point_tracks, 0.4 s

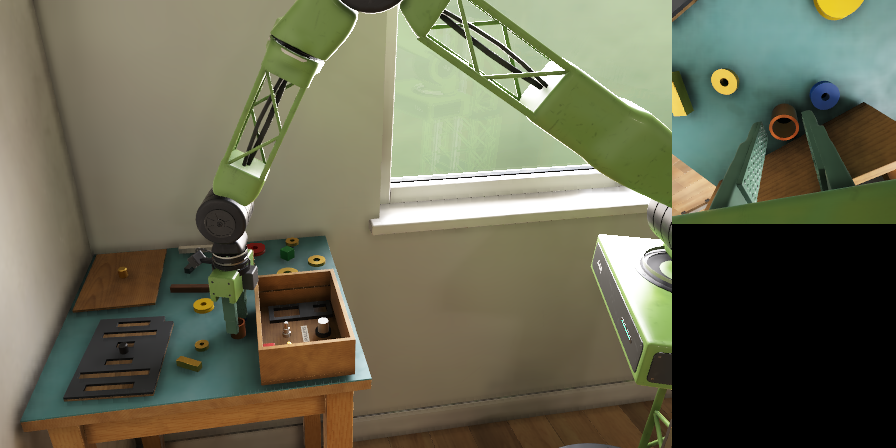R -192 195 1070, 0 89 45, 17 -45 88, 40. Base. Camera 681, 0 -89 -45
0: (231.0, 270.4, 1.015)
1: (231.1, 332.5, 1.044)
2: (241.3, 314.0, 1.096)
base: (0.000, 0.000, 0.000)

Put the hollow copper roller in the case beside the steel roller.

0: (231.8, 276.3, 1.021)
1: (231.9, 337.9, 1.049)
2: (242.0, 319.2, 1.102)
